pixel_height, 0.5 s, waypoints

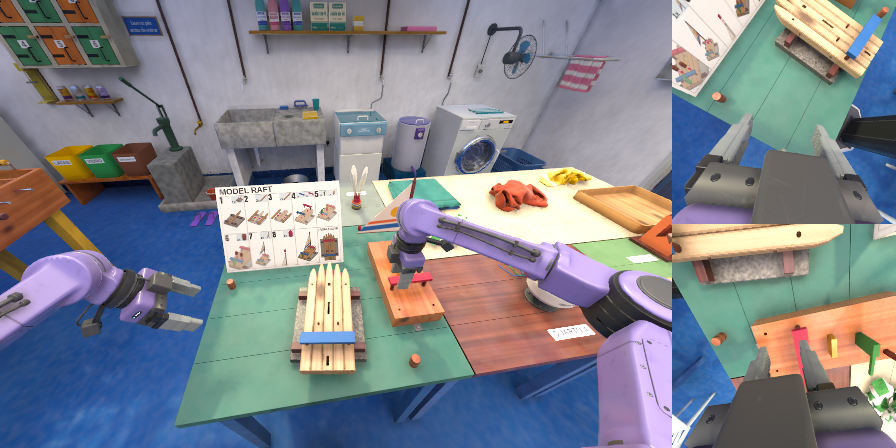R 176 506 386, 0 100 0, -11 0 99, 43. L -327 470 275, 48 84 24, 46 0 -89, 85. Base. Head -2 39. Camera 656, 0 63 77, 100 0 0

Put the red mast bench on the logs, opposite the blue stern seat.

R412270130500497500500 L192306185500500500500 B500500500
